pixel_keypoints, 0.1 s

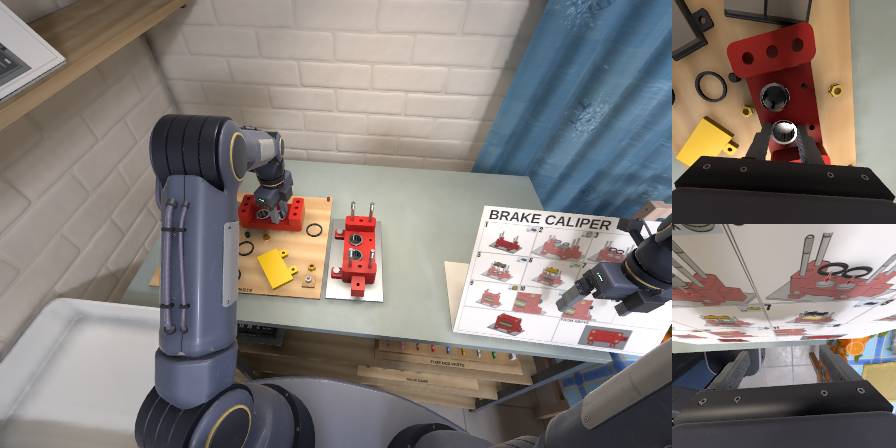R 493 159 569, 1 64 77, 100 6 -6, 100. L -159 -30 838, 0 64 77, 40 -70 59, 36. Base. Head 12 50. Camera 1502, 0 -64 -77

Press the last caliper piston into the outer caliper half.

R803575500 L436436502450471507437496496
